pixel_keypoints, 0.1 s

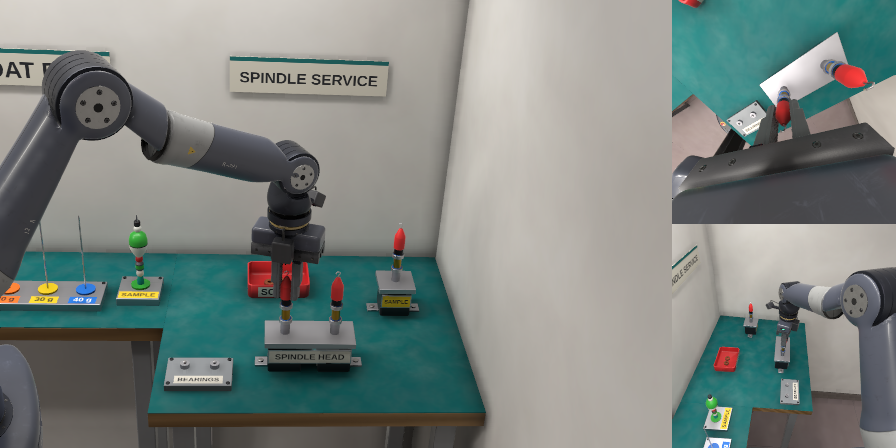R -82 110 1410, -6 88 47, 98 15 -15, 19. Base. Camera 921, 6 -88 -48

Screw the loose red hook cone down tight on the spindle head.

R452504501446594503454601499 B500500500
